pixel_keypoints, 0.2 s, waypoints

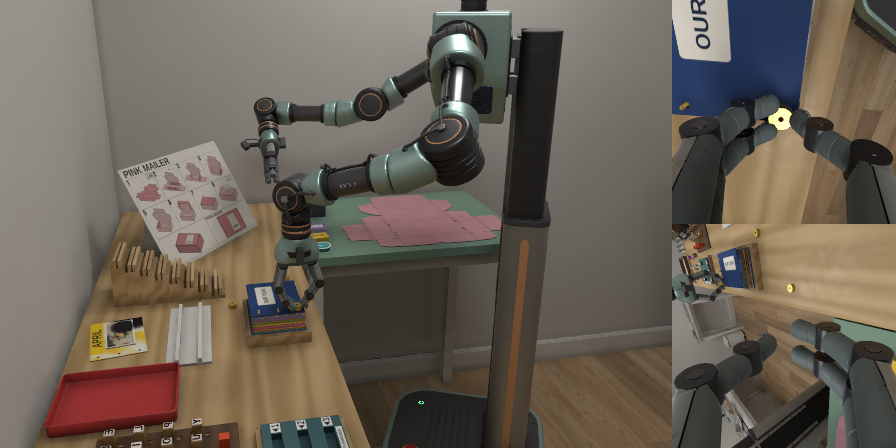R -178 -135 1760, 13 85 -52, -9 53 84, 10, tips 0 -14 146, 12 13 146, -12 13 146. L -78 161 1303, 0 94 34, 97 -8 22, 8, tips 0 13 145, 12 -12 147, -12 -13 146. Base. Camera 668, -1 -94 -33

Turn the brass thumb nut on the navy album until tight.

R433377500436423502436431498t500500500i500500500m500500500 L460535499465615494457614503t500486494i500512496m500509497 B500500500
